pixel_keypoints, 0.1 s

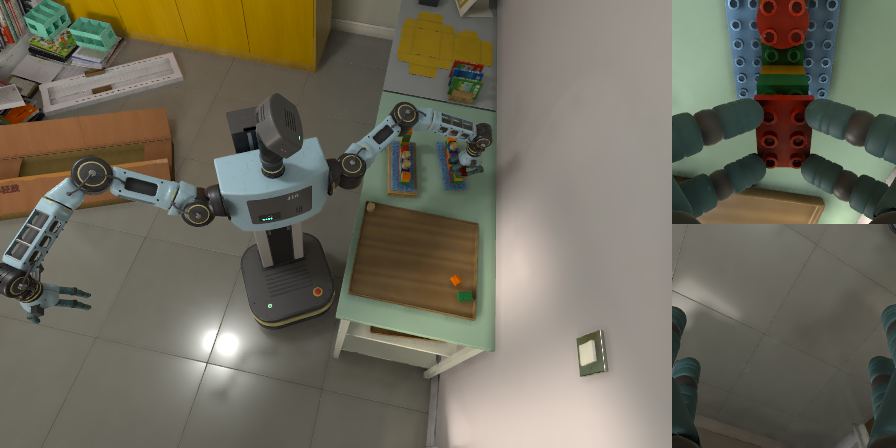R -779 237 1112, -5 48 88, 95 -25 19, 112, tips 19 -66 131, 19 66 131, -19 66 131, -19 -66 131. L 509 -209 1588, -5 47 88, 100 1 5, 20, tips 19 18 108, 19 -18 108, -19 -18 108, -19 18 108. Base. Camera 1358, 5 -48 -88

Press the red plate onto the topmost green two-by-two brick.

R200603500201633500251613500 L634394500627422500621422500t500496497i500507496m500508495r500493496 B500500500
